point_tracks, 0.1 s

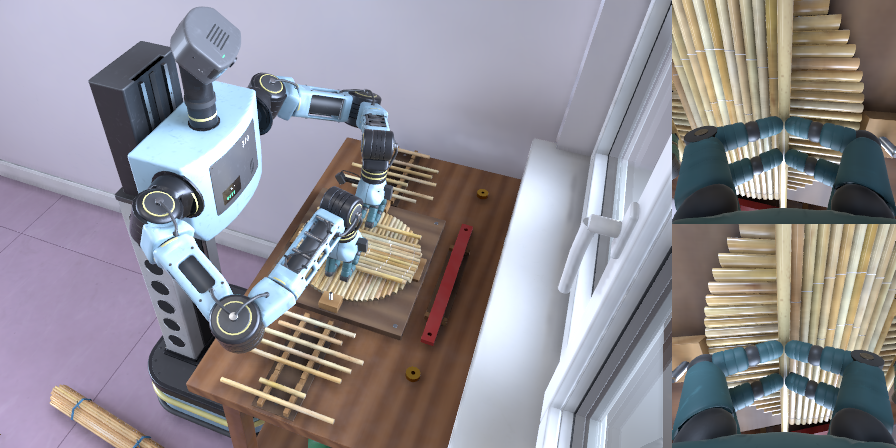R 23 97 1361, 6 59 80, 37 -76 53, 1, tips 19 -8 109, 19 9 108, -19 9 108, -19 -8 108. L 76 3 1454, -8 82 57, 37 -51 78, 1, tips 19 8 109, 19 -9 108, -19 -9 108, -19 8 108. Base. Camera 1048, 1 -71 -70
0: (342.7, 235.1, 1.265)
1: (343.6, 268.8, 1.356)
2: (346.8, 261.7, 1.367)
3: (0.019, -0.008, 0.109)
4: (0.019, 0.009, 0.108)
5: (-0.019, 0.009, 0.108)
6: (-0.019, -0.008, 0.108)
10: (371.6, 182.2, 1.386)
11: (367.5, 222.2, 1.462)
12: (364.8, 226.4, 1.446)
13: (0.019, 0.008, 0.109)
14: (0.019, -0.009, 0.108)
15: (-0.019, -0.009, 0.108)
16: (-0.019, 0.008, 0.108)
base: (0.000, 0.000, 0.000)

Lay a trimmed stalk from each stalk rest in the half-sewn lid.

0: (342.7, 235.7, 1.265)
1: (343.7, 269.2, 1.357)
2: (346.9, 262.2, 1.367)
3: (0.019, -0.003, 0.105)
4: (0.019, 0.002, 0.103)
5: (-0.019, 0.002, 0.103)
6: (-0.019, -0.001, 0.103)
10: (371.6, 182.7, 1.387)
11: (367.5, 222.7, 1.463)
12: (364.9, 226.8, 1.447)
13: (0.019, 0.003, 0.105)
14: (0.019, -0.002, 0.104)
15: (-0.019, -0.002, 0.103)
16: (-0.019, 0.001, 0.103)
